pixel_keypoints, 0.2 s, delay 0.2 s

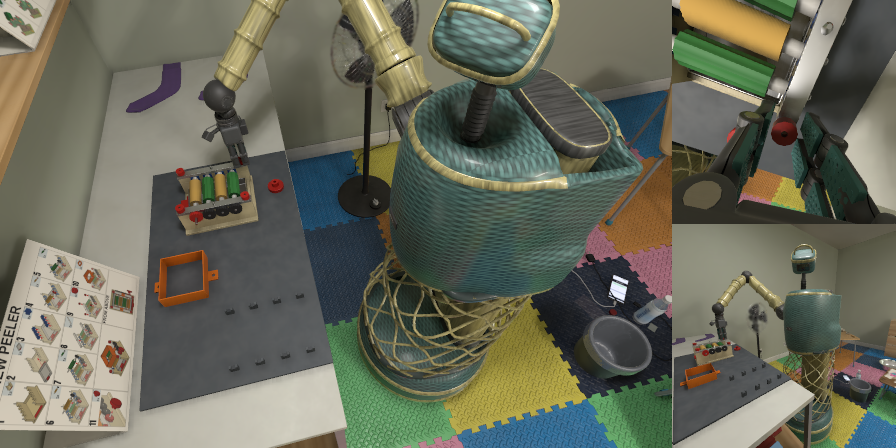R -312 -216 1264, 4 60 80, -31 -75 58, 30. Base. Camera 1012, -4 -59 -81

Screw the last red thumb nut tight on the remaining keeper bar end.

R394355500411402507396398494 B500500500
